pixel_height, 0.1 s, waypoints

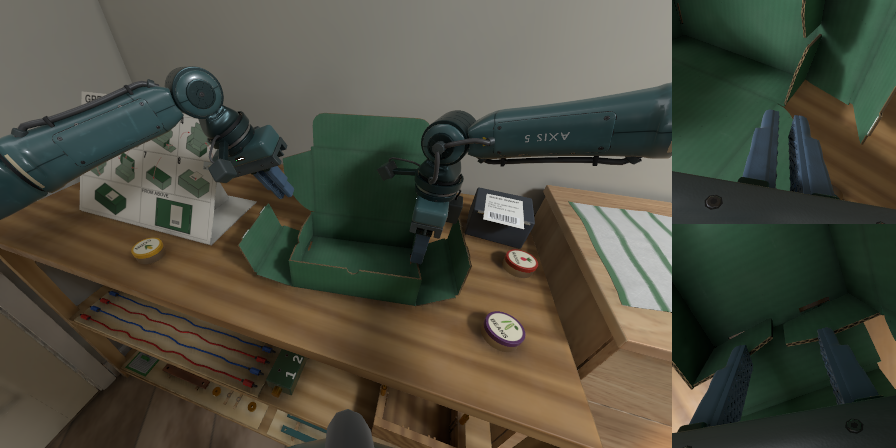R 157 346 381, 0 100 5, 35 -4 93, 52. L -100 268 450, 44 87 22, -88 38 28, 10. Base. Head 2 38. Camera 422, 0 61 79, 100 0 0

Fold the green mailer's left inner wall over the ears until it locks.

R418250064500500499501 L248189149494501498514 B500500500 E501500
